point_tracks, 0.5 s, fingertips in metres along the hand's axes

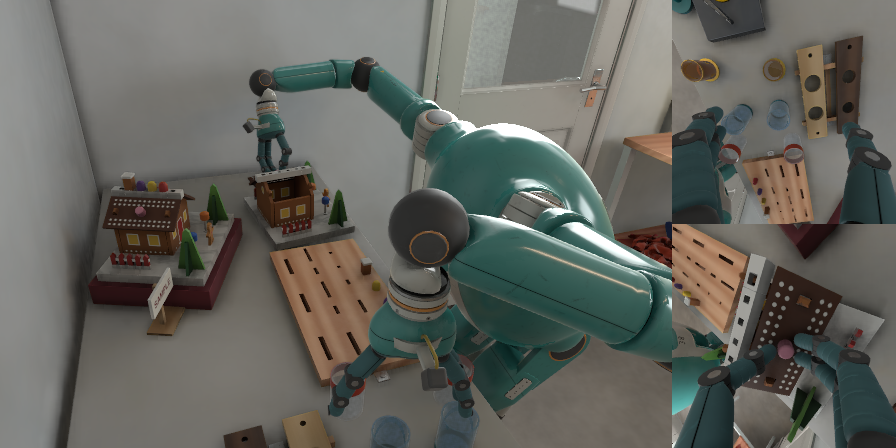R -158 -146 1306, 16 99 4, -73 9 67, 19, tips 0 -17 144, 12 19 146, -12 19 146. L 75 205 559, -4 86 51, -100 1 -10, 126, tips 0 75 145, 12 -74 147, -12 -74 147. Base. Camera 652, 3 -86 -51
0: (269.0, 124.6, 1.301)
1: (281.3, 167.6, 1.293)
2: (271.8, 170.0, 1.319)
3 thumb: (0.000, -0.017, 0.144)
4 index: (0.012, 0.019, 0.146)
5 middle: (-0.012, 0.019, 0.146)
10: (412.3, 322.1, 0.497)
11: (337.1, 403.7, 0.552)
12: (461.4, 397.5, 0.566)
13 thumb: (0.000, 0.075, 0.145)
14 index: (0.012, -0.074, 0.147)
15 middle: (-0.012, -0.074, 0.147)
base: (0.000, 0.000, 0.000)

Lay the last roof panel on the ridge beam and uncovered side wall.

0: (263.3, 109.3, 1.298)
1: (277.7, 152.5, 1.300)
2: (265.9, 155.0, 1.327)
3 thumb: (0.000, -0.022, 0.146)
4 index: (0.012, 0.020, 0.146)
5 middle: (-0.012, 0.020, 0.147)
10: (412.4, 322.3, 0.497)
11: (337.2, 403.9, 0.551)
12: (461.5, 397.7, 0.565)
